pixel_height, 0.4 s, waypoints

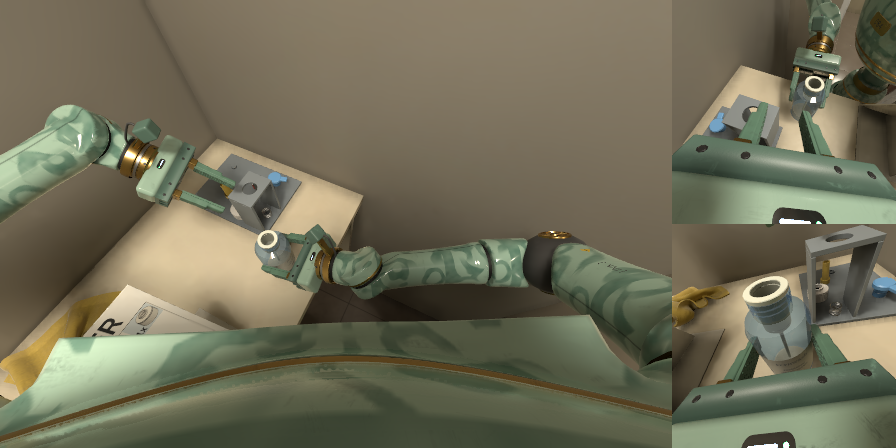R -128 524 207, -87 37 32, 35 0 94, 68. L -217 411 281, 80 59 -12, -24 13 -96, 45. Base. Camera 586, 0 88 47, 100 0 0

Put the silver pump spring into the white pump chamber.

R276252062500500500494 L216195109489498518500 B500500500
